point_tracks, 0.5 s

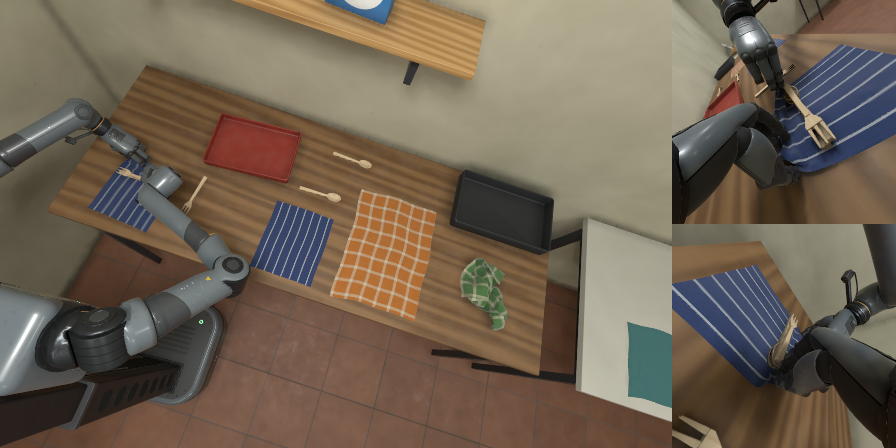R -594 -142 1161, 0 4 100, -92 -38 2, 0, tips 16 41 124, 24 52 125, 6 44 123, -14 43 56. L -719 -232 1199, -8 34 94, -93 -36 5, 41, tips 16 -17 124, 26 -75 125, 6 -75 125, -13 -40 67. Base. Camera 1146, 11 -33 -94
0: (144.3, 175.8, 1.041)
1: (166.7, 183.1, 1.161)
2: (161.5, 180.9, 1.161)
3: (0.016, 0.041, 0.124)
4: (0.024, 0.052, 0.125)
5: (0.006, 0.044, 0.123)
6: (-0.014, 0.043, 0.056)
10: (116.9, 139.1, 1.087)
11: (127.0, 155.3, 1.201)
12: (142.3, 161.3, 1.198)
13: (0.016, -0.017, 0.124)
14: (0.026, -0.075, 0.125)
15: (0.006, -0.075, 0.125)
16: (-0.013, -0.040, 0.067)
base: (0.000, 0.000, 0.000)

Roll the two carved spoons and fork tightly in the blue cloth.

0: (144.5, 175.8, 1.041)
1: (166.9, 183.1, 1.161)
2: (161.6, 180.9, 1.161)
3: (0.020, 0.069, 0.111)
4: (0.023, 0.035, 0.118)
5: (0.006, 0.035, 0.117)
6: (-0.013, 0.042, 0.056)
10: (119.2, 140.3, 1.089)
11: (131.2, 157.2, 1.202)
12: (142.4, 161.6, 1.200)
13: (0.016, -0.025, 0.124)
14: (0.026, -0.065, 0.125)
15: (0.006, -0.065, 0.124)
